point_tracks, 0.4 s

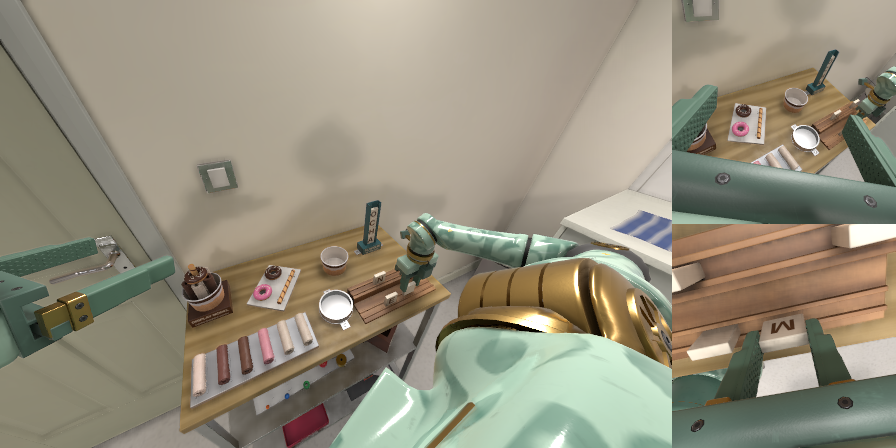R 227 185 687, 0 80 60, 90 -27 35, 38. L -239 38 246, 28 -26 93, 96 15 -24, 110. Base. Camera 616, 0 -80 -59
0: (417.3, 255.6, 0.615)
1: (401.3, 286.9, 0.677)
2: (416.2, 280.0, 0.698)
10: (-116.8, 337.6, 0.135)
11: (163.0, 268.9, 0.230)
12: (77.2, 247.1, 0.262)
base: (0.000, 0.000, 0.000)

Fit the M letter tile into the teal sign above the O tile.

0: (413.4, 227.4, 0.603)
1: (397.2, 259.2, 0.674)
2: (413.2, 258.7, 0.675)
10: (-117.9, 338.1, 0.135)
11: (162.6, 269.1, 0.230)
12: (76.8, 247.2, 0.261)
